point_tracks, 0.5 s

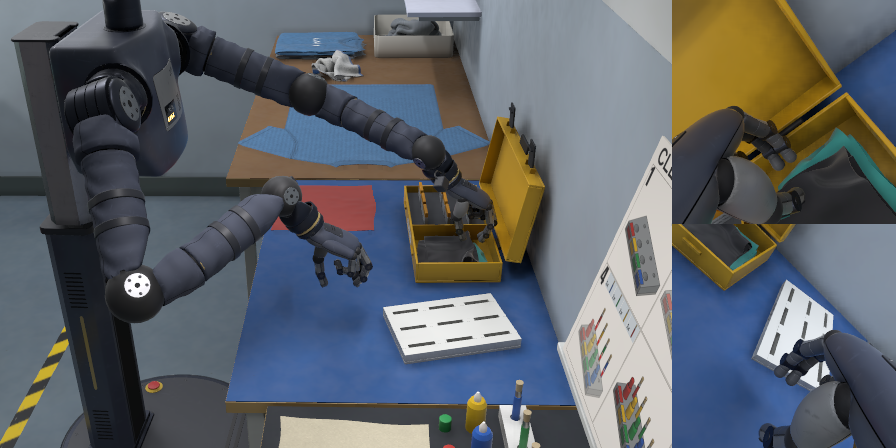R 8 106 1543, 2 87 49, 99 -7 9, 47, tips 15 16 125, 24 78 126, 7 78 126, -10 40 66, -21 39 60. L 304 25 1779, 2 88 48, -100 1 2, 25, tips 15 -27 125, 23 -67 125, 7 -67 125, -10 -40 66, -22 -39 59. Base. Camera 946, -1 -88 -48
0: (338.4, 223.6, 1.484)
1: (322.2, 279.2, 1.540)
2: (356.5, 276.6, 1.546)
3: (0.015, 0.016, 0.125)
4: (0.024, 0.078, 0.126)
5: (0.007, 0.078, 0.126)
6: (-0.010, 0.040, 0.066)
7: (-0.021, 0.039, 0.060)
10: (475.1, 185.9, 1.721)
11: (461.3, 234.3, 1.780)
12: (481.4, 234.2, 1.779)
13: (0.015, -0.027, 0.125)
14: (0.023, -0.067, 0.125)
15: (0.007, -0.067, 0.125)
16: (-0.010, -0.040, 0.066)
17: (-0.022, -0.039, 0.059)
base: (0.000, 0.000, 0.000)

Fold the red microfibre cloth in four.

0: (338.4, 223.5, 1.484)
1: (322.2, 279.1, 1.540)
2: (356.4, 276.5, 1.546)
4: (0.024, 0.078, 0.125)
10: (467.5, 161.1, 1.697)
11: (453.8, 211.0, 1.755)
12: (474.1, 210.9, 1.754)
15: (0.007, -0.066, 0.125)
16: (-0.010, -0.041, 0.066)
17: (-0.021, -0.040, 0.059)
